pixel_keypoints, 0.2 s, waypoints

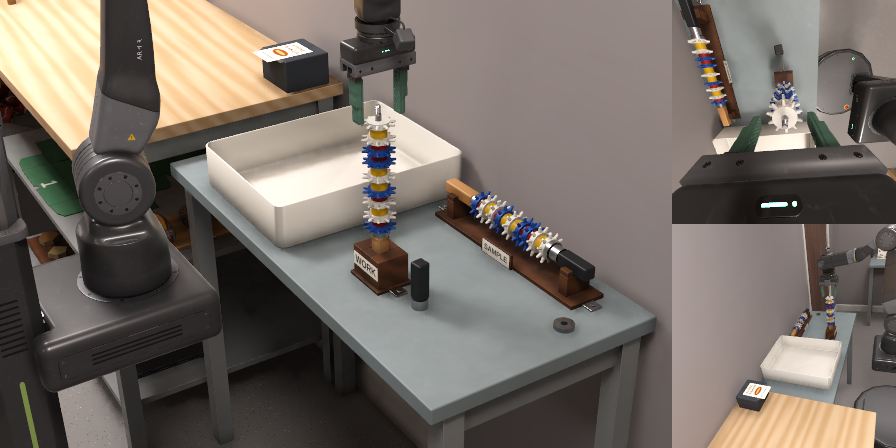R 68 -180 1689, 3 87 49, -87 27 -42, 66. Base. Camera 979, -4 -87 -49

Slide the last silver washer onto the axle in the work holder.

R549204486573305487527324486 B500500500
